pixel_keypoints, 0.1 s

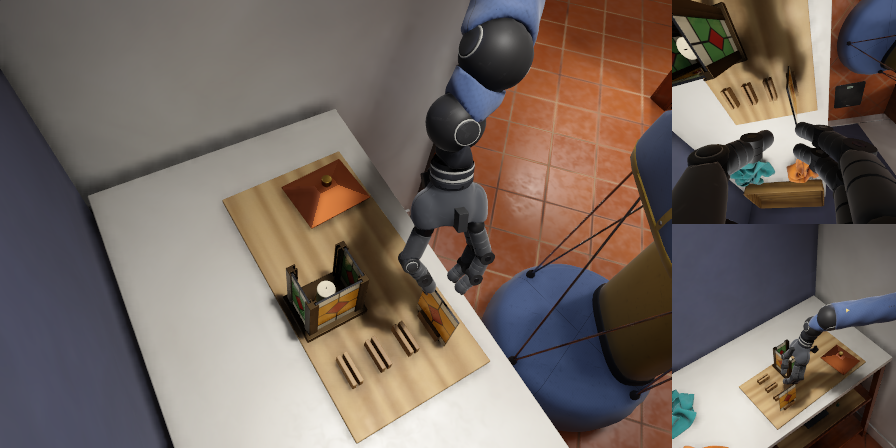R 170 87 837, 5 83 55, 98 -16 15, 26, tips 0 -25 177, 15 24 178, -15 23 178. Base. Camera 960, 5 -52 -85

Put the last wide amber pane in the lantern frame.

R611498514596595515624581519t500500500i500500500m500500500
